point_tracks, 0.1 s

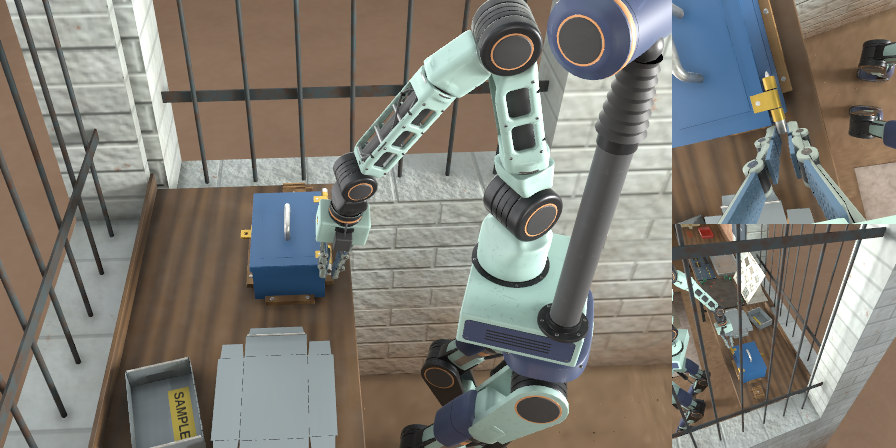R -12 90 1512, -16 61 77, 99 9 14, 11. Base. Camera 1186, -1 -74 -67
0: (338.8, 231.7, 1.419)
1: (321.3, 266.6, 1.509)
2: (336.6, 267.8, 1.514)
base: (0.000, 0.000, 0.000)

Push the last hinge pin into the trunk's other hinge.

0: (338.7, 230.4, 1.421)
1: (324.0, 265.6, 1.513)
2: (333.7, 266.3, 1.516)
